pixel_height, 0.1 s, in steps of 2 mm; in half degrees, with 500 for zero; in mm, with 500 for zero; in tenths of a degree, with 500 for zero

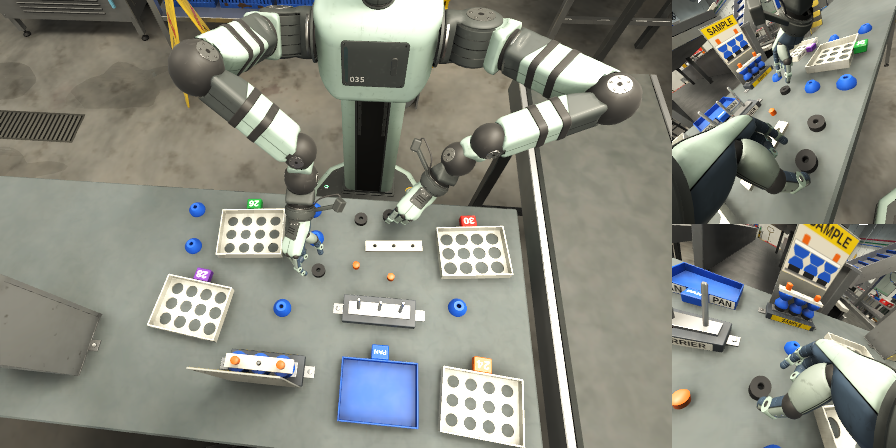R -92 844 312, 32 92 -23, -57 -1 -82, 31, tips 13 9 104, 13 69 105, 5 37 62, -8 34 55. L 106 846 439, -29 93 21, 58 -1 81, 31, tips 13 -10 105, 13 -70 105, 5 -36 62, -8 -34 56. Base. Camera 1771, -4 90 43, 100 4 0

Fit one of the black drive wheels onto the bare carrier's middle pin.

R314264456501500500486t500507499i500494499m500500499r499500500 L392212455500500500488t500494499i500506499m500500500r500500499 B500500500
